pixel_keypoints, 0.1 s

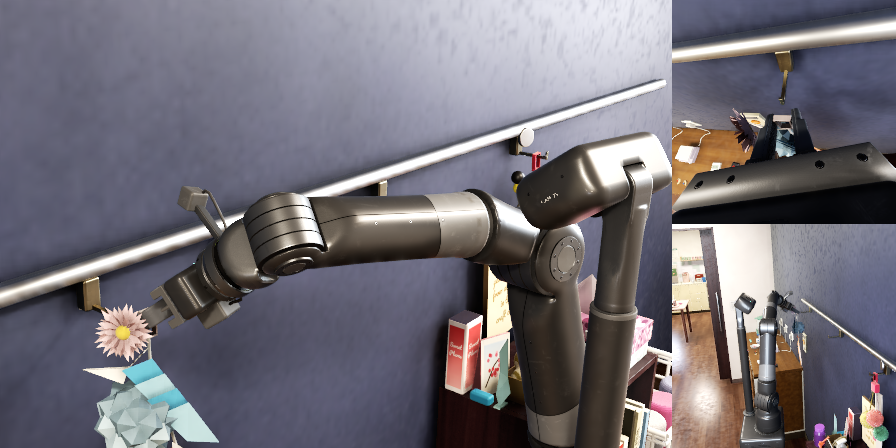R -218 110 1063, -73 45 51, 42 -29 86, 22. Camera 908, 1 -95 -32

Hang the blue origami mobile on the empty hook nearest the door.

R378574501301647503320630499
